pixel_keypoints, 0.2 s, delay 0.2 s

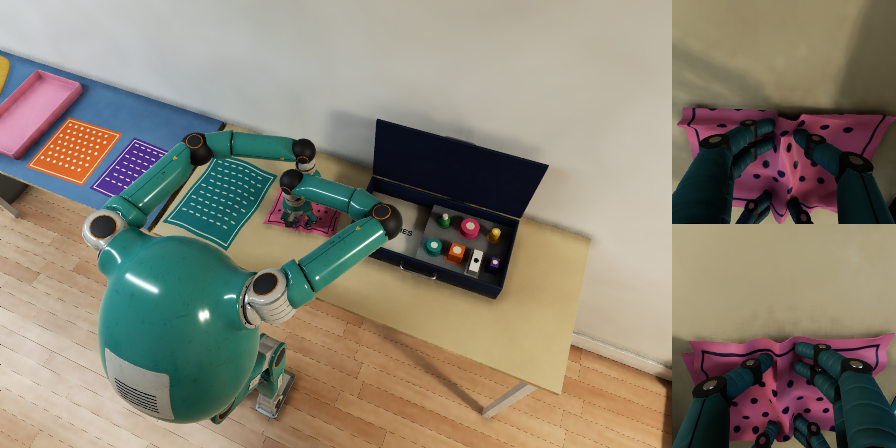R -114 -2 1522, 3 49 87, -97 -19 14, 22, tips 0 -21 145, 12 20 146, -12 17 147. L -86 -94 1573, 3 50 87, 97 19 -15, 20, tips 0 19 145, 12 -17 146, -12 -18 146. Base. Camera 1329, -4 -50 -87

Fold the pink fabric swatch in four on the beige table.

R460468501468499501459497500t500506501i500494501m500492500 L470425501477458502469456500t500494500i500508500m500508500 B500500500
